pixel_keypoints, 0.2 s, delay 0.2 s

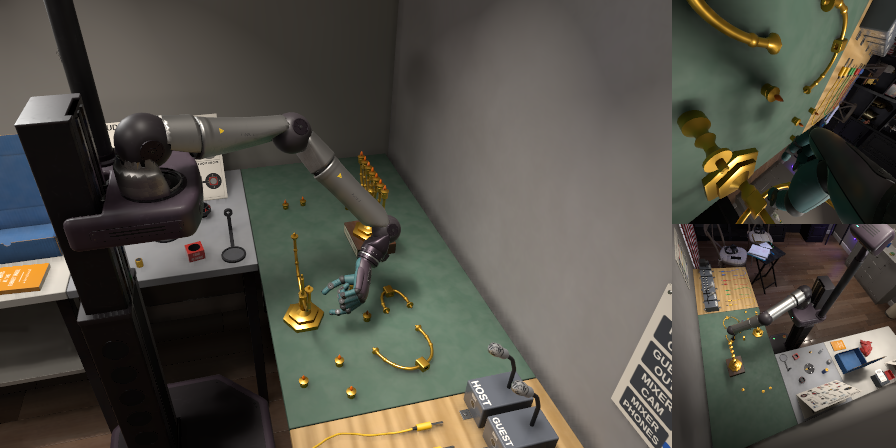R -14 199 1349, -91 41 8, 34 83 -44, 27, tips 15 18 125, 15 76 125, 7 44 74, -10 40 66, -21 39 59. Base. Camera 1024, 0 -82 -58

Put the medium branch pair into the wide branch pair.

R553586475511622468525647468t500500500i500500500m500500500r500500500l501501500
